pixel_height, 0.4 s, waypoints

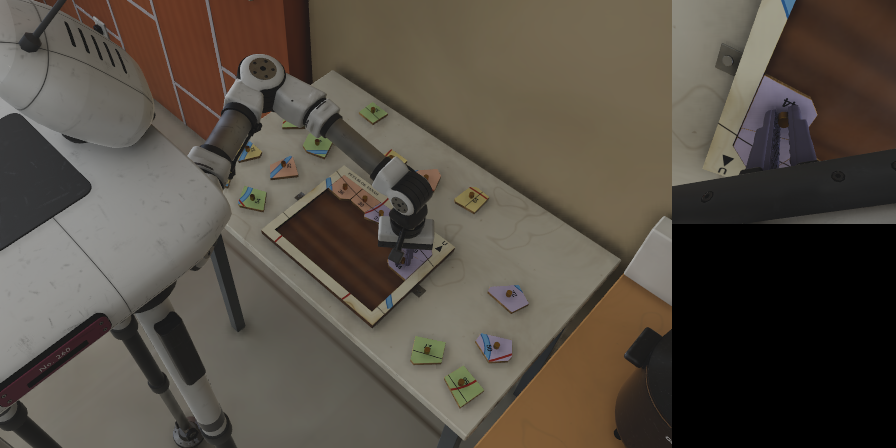R 131 1192 773, 1 100 0, -100 1 9, 10. Base. Camera 1223, -1 81 59, 100 1 0

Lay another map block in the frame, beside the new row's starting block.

R402258031500500500520 B500500500
